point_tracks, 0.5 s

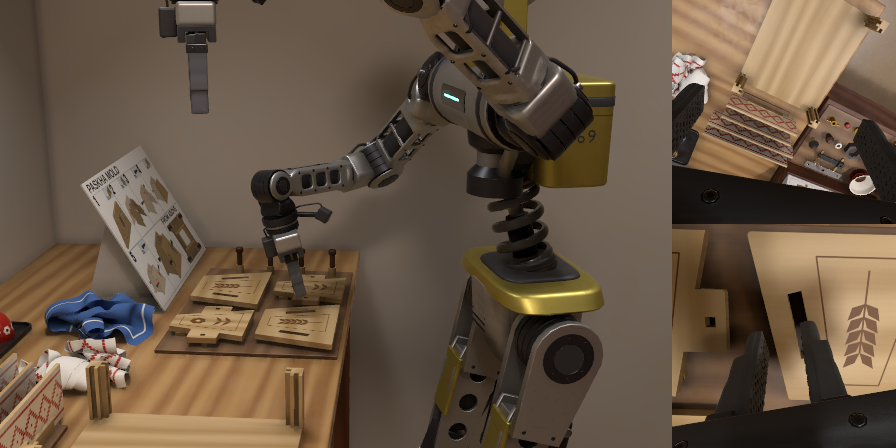R -73 124 1654, 23 94 26, 17 22 -96, 25. L -177 -163 1095, 0 96 27, 18 27 -95, 110. Base. Camera 1388, 0 -96 -27
0: (282.3, 228.8, 1.623)
1: (296.3, 283.1, 1.675)
2: (299.2, 289.9, 1.632)
10: (193.7, 0.4, 1.062)
11: (198.9, 103.4, 1.033)
12: (196.6, 90.7, 1.156)
base: (0.000, 0.000, 0.000)

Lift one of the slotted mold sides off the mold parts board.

0: (282.5, 237.5, 1.630)
1: (296.8, 291.1, 1.683)
2: (299.9, 298.1, 1.639)
10: (193.7, 0.5, 1.062)
11: (198.9, 103.5, 1.033)
12: (196.6, 90.7, 1.156)
